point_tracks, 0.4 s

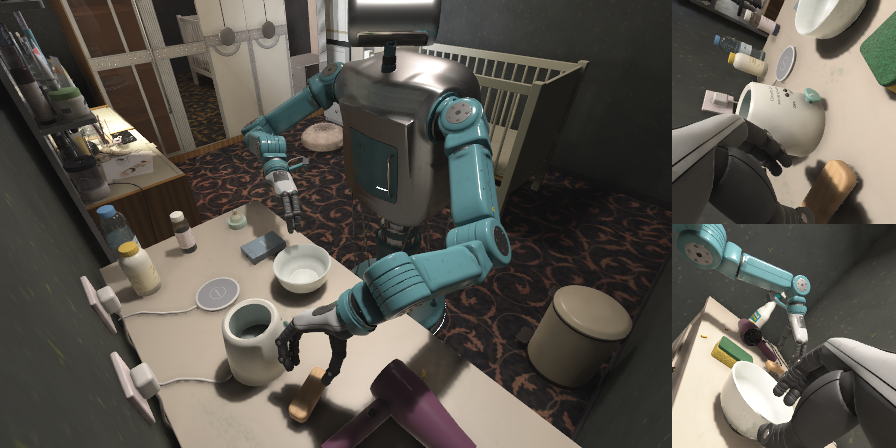R -101 4 818, 16 97 16, 22 12 -97, 32, tips 15 23 124, 21 70 125, 4 70 125. L -42 233 547, -18 95 27, 87 28 -40, 47, tips 15 -16 124, 21 -78 125, 4 -78 125. Camera 1417, -3 -79 -61
0: (283.8, 174.9, 0.799)
1: (291.9, 223.3, 0.843)
2: (294.0, 226.1, 0.793)
3: (0.015, 0.023, 0.124)
4: (0.021, 0.070, 0.125)
5: (0.004, 0.070, 0.125)
10: (321.9, 301.5, 0.515)
11: (327.1, 377.0, 0.534)
12: (292.1, 358.4, 0.560)
13: (0.015, -0.016, 0.124)
14: (0.021, -0.078, 0.125)
15: (0.004, -0.078, 0.125)

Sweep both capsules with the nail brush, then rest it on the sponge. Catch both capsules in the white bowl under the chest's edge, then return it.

0: (287.0, 192.5, 0.804)
1: (294.8, 239.7, 0.848)
2: (297.0, 243.4, 0.798)
4: (0.021, 0.070, 0.126)
10: (325.0, 318.8, 0.538)
11: (329.9, 390.8, 0.556)
12: (296.0, 372.2, 0.583)
